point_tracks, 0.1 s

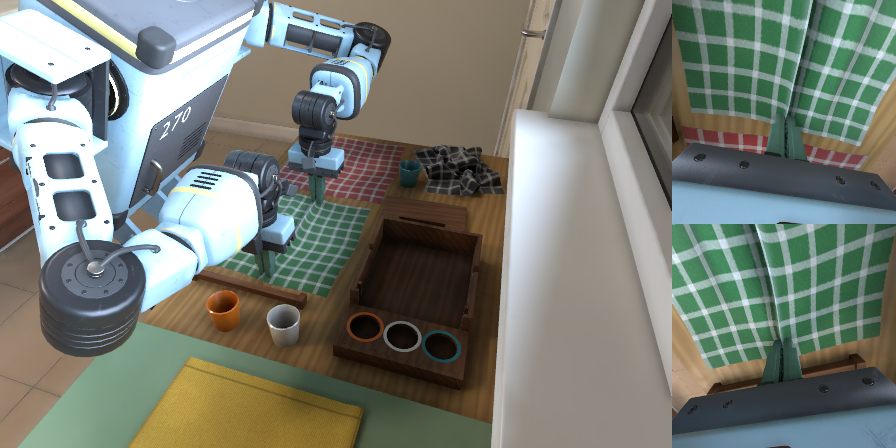R -129 84 847, 2 78 63, 94 21 -29, 2. L -42 -61 1030, 0 79 61, -94 -21 28, 2. Base. Camera 605, 0 -78 -62
0: (257.7, 217.4, 0.772)
1: (260.6, 266.7, 0.850)
2: (271.2, 269.4, 0.844)
10: (315.0, 149.0, 0.956)
11: (312.1, 195.1, 1.033)
12: (321.2, 197.1, 1.026)
base: (0.000, 0.000, 0.000)

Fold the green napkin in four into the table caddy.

0: (257.7, 219.0, 0.774)
1: (260.2, 268.0, 0.852)
2: (271.5, 271.0, 0.845)
10: (315.1, 149.7, 0.958)
11: (312.1, 195.7, 1.035)
12: (321.4, 197.7, 1.028)
